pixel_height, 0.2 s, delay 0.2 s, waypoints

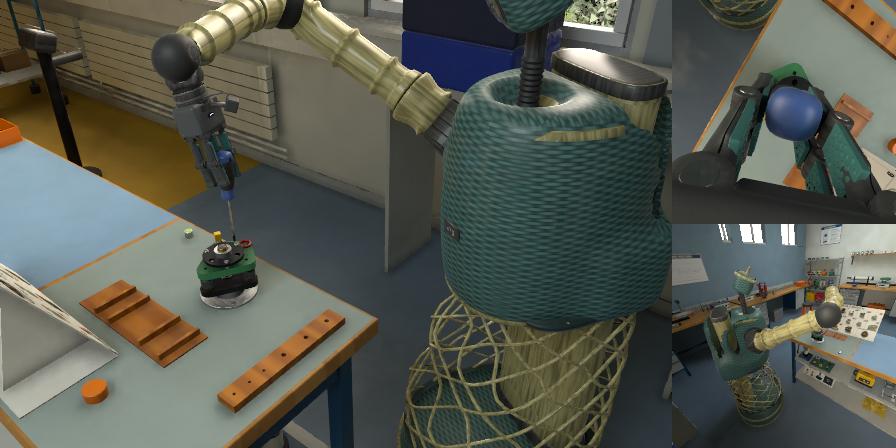R -243 537 1067, 25 96 -12, -41 -1 -91, 30. Base. Camera 805, -2 53 85, 100 3 0

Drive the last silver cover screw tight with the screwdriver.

R220173268501477500470 B500500500
